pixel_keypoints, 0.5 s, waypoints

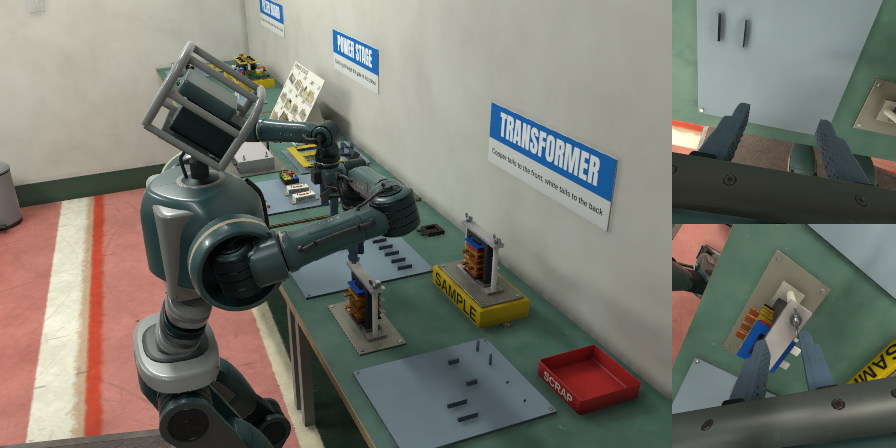R 50 70 1692, 4 90 43, 40 -41 82, 30. L -18 -47 1911, 4 90 43, 34 39 -85, 67. Base. Camera 1776, -4 -90 -43

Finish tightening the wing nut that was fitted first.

R524481478531555479520542478 L491412500498482500488464500 B500500500
